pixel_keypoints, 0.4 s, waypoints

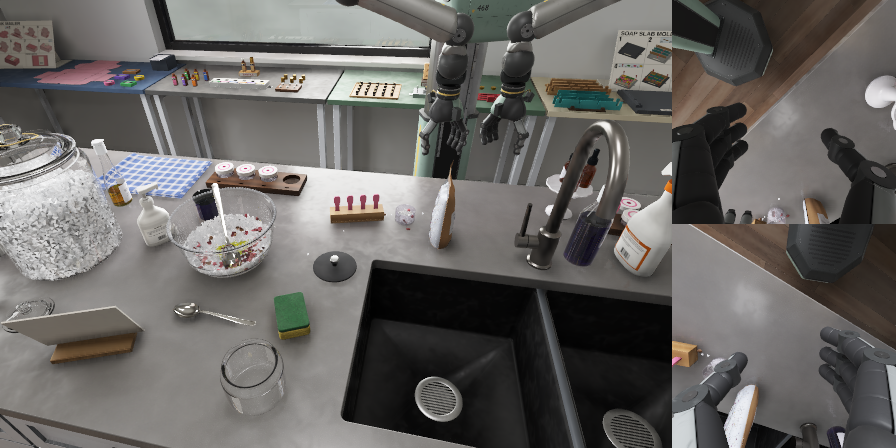R 303 -225 1152, 3 79 62, 93 -25 27, 78, tips 0 -50 145, 23 46 147, 0 46 147, -23 47 147. L 493 -238 1173, 10 78 62, 49 50 -71, 80, tips 0 50 145, 23 -48 147, 0 -48 147, -23 -48 147. Base. Camera 1597, -3 -79 -62

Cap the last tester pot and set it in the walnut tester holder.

R610323500587388499619377501t500500500i500500500m500500500r500500500 L680315516688383511658362518t500507500i500493500m500493500r500493500 B500500500
